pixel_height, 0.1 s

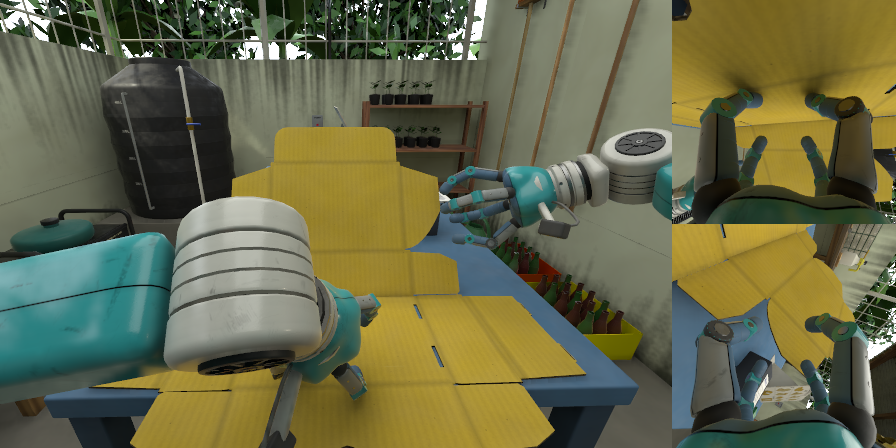R 180 156 430, -86 39 32, -14 -79 60, 63, tips 0 -38 123, 38 0 123, 0 38 123, -39 0 123. L -2 245 261, 20 75 63, -83 47 -30, 63, tips 0 38 123, 39 0 123, 0 -39 123, -39 0 123. Base. Head 0 22. Camera 277, 0 38 93, 100 0 0

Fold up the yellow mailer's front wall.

R452212120500500500501t500499500i500500500m500500500r500500500 L332344024499499500511t500511501i507500501m500500500r500500500 E499500
